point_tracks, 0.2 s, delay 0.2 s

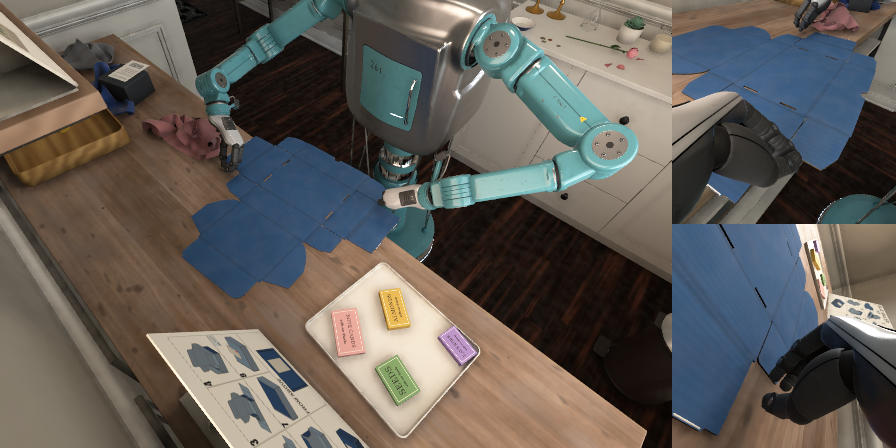R -310 -166 1050, -30 83 47, 70 53 -48, 13, tips 15 31 124, 21 59 125, 4 59 125. L 148 -78 996, -7 -8 99, 97 -24 5, 0, tips 14 -46 123, 21 -50 125, 5 -49 124. Base. Camera 1575, 3 -60 -80
0: (233.6, 124.8, 0.993)
1: (223.2, 162.3, 1.057)
2: (229.7, 167.5, 1.042)
3: (0.015, 0.031, 0.124)
4: (0.021, 0.059, 0.125)
5: (0.004, 0.059, 0.125)
10: (400.7, 194.7, 0.877)
11: (393.3, 193.5, 0.997)
12: (386.2, 195.2, 0.996)
13: (0.014, -0.046, 0.123)
14: (0.021, -0.050, 0.125)
15: (0.005, -0.049, 0.124)
base: (0.000, 0.000, 0.000)

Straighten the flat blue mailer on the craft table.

0: (240.0, 128.3, 1.007)
1: (230.4, 166.0, 1.069)
2: (234.3, 169.2, 1.059)
3: (0.015, 0.037, 0.124)
4: (0.021, 0.051, 0.125)
5: (0.004, 0.051, 0.125)
10: (396.5, 203.5, 0.879)
11: (389.9, 201.1, 0.999)
12: (382.6, 202.9, 0.998)
13: (0.019, -0.072, 0.109)
14: (0.019, -0.030, 0.114)
15: (0.004, -0.041, 0.120)
